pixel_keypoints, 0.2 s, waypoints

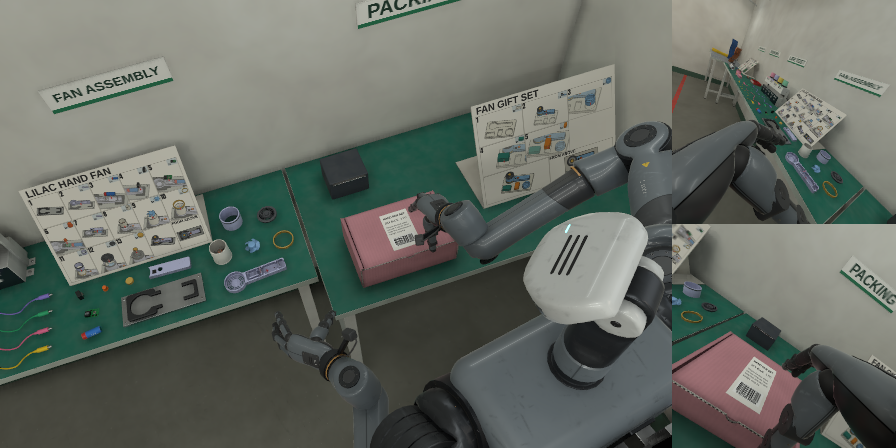R 215 6 1272, 1 49 87, -28 -84 47, 96, tips 17 -12 122, 29 104 124, 6 106 125, -13 40 67. L -68 208 1154, -1 -48 88, 99 -10 -4, 96, tips 17 13 122, 29 -106 123, 6 -107 125, -18 -107 121. Base. Camera 2004, -10 -57 -81

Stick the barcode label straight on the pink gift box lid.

R611479463608542476591477467t500499500i500501500m500501500r500500500 L466695500494634500443642500t500500500i500501500m500500500r500501500 B500500500
